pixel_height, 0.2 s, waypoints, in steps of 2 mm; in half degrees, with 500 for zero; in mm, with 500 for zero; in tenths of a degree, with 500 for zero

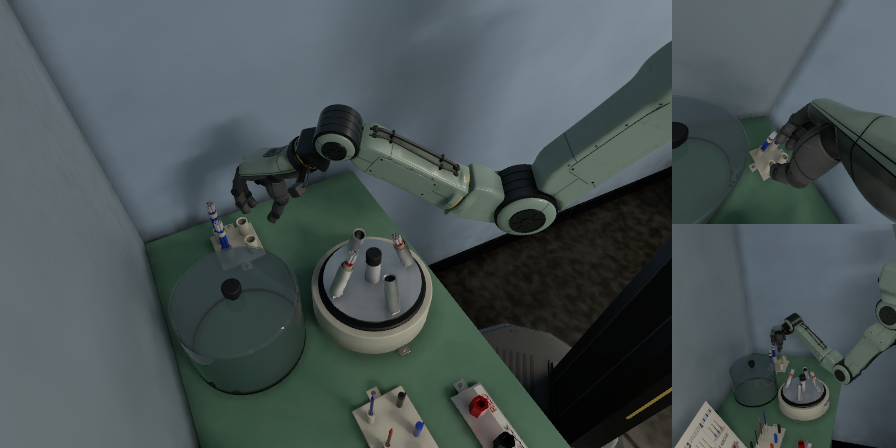R -161 635 591, -18 98 -4, -87 -14 47, 35, tips 19 29 149, 31 83 150, 8 83 150, -13 48 80. Base. Camera 1669, -1 76 65, 100 2 0

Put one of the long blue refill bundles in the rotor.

R240206511504491498500t500500500i500500500m500500500r500500500 B500500500
